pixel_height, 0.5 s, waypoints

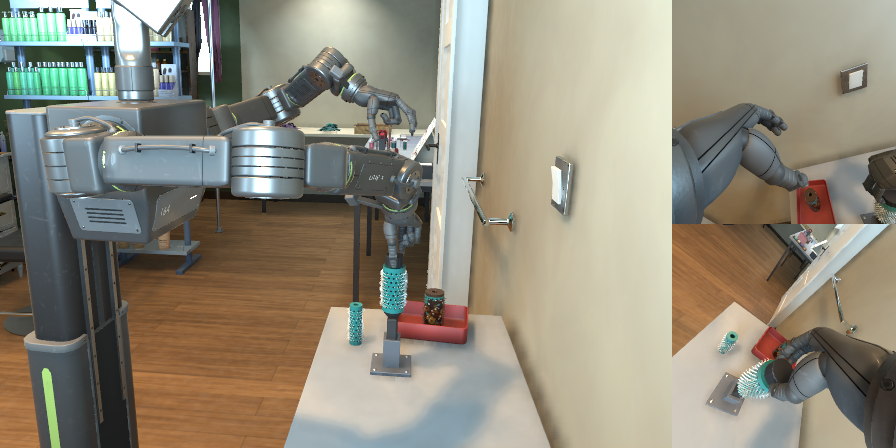R 114 345 1060, 0 100 -2, 26 2 96, 26, tips 11 20 104, 20 58 105, 5 58 105, -8 33 54, -18 33 49. L 121 122 1221, 27 88 -39, -96 24 -11, 64, tips 13 -1 104, 19 -78 105, 6 -78 105, -8 -34 55, -18 -33 50. Base. Camera 573, 0 25 97, 100 -1 0

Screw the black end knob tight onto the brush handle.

R393256229502621499484t504521494i498489497m500490496r500500497l501501497 L393131451500500500499t500500500i500499500m500500500r500500500l500500500
